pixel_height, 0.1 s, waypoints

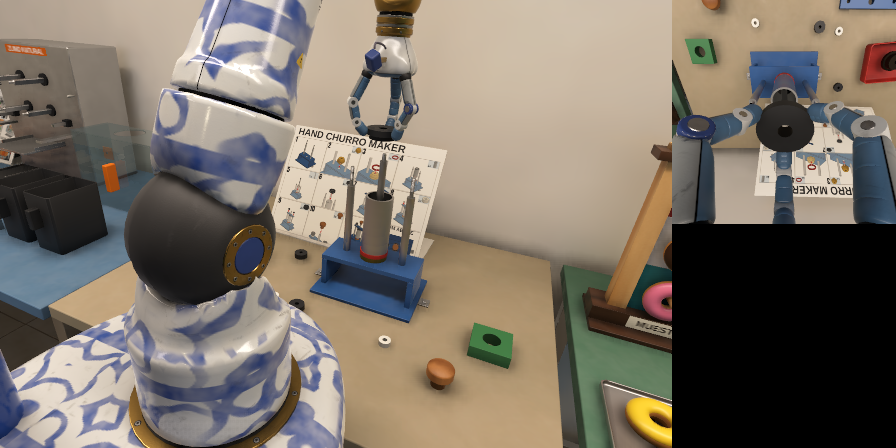R 93 155 715, -1 100 -1, -58 1 81, 52, tips 0 -33 146, 30 17 146, -30 17 146. Base. Camera 511, 2 44 90, 100 -5 0

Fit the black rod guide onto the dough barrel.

R386139330501500500485t500510497i487493496m513492496 B500500500
